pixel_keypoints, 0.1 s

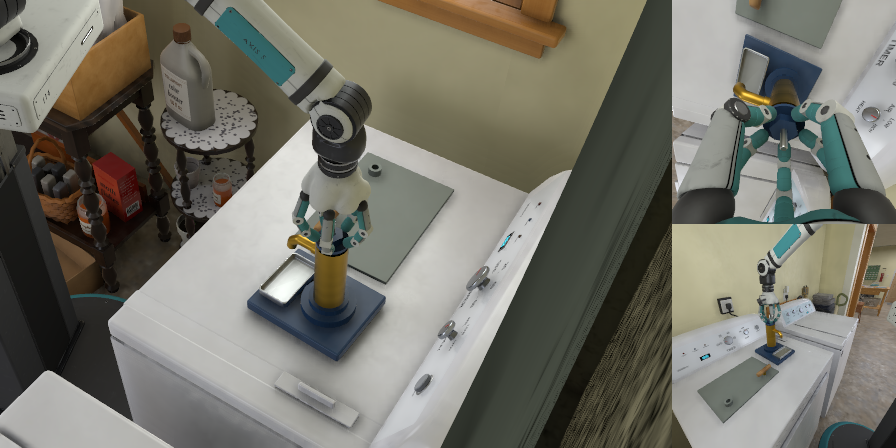R -5 14 1311, -5 68 73, 40 68 -61, 40, tips 0 -28 146, 26 -8 146, 16 23 147, -16 23 146, -27 -9 147. Base. Camera 1190, 5 -68 -73

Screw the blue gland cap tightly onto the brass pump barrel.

R500432500481496497512527504t500499501i501499500m501500500r500500500l500500500 B500500500
